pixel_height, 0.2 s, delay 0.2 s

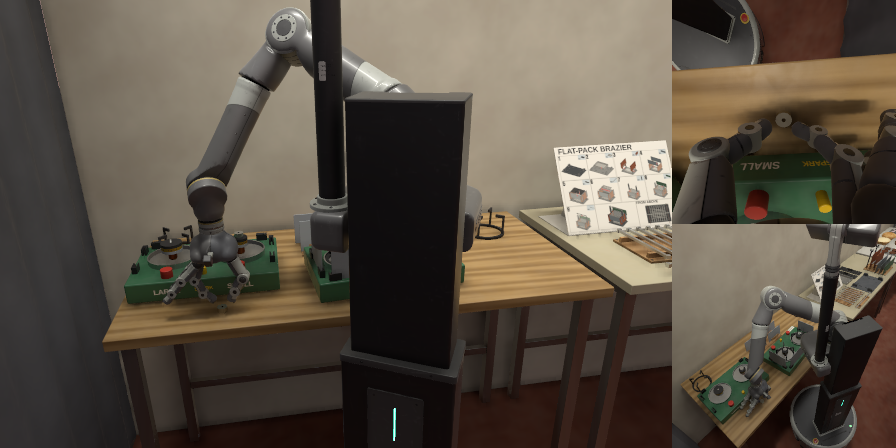R -309 610 1109, 0 100 0, -100 0 -3, 26, tips 0 -28 174, 30 122 159, 0 21 175, -30 123 158. Base. Camera 656, -1 36 93, 100 3 0

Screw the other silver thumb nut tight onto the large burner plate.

R220299032500500500512t500497502i500502498m500509503r500500499 B500500500
